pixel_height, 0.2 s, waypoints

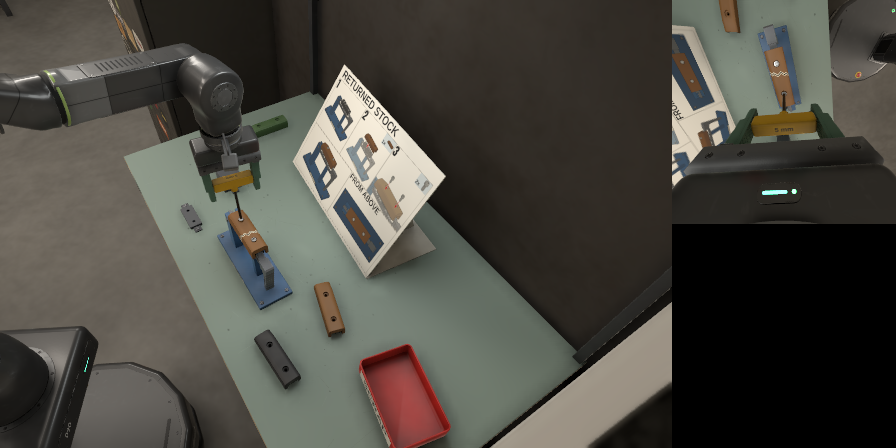R -180 628 589, 0 100 0, -92 0 -40, 75. Base. Camera 865, 2 78 63, 100 -2 0

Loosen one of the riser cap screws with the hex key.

R233187238500544500490 B500500500
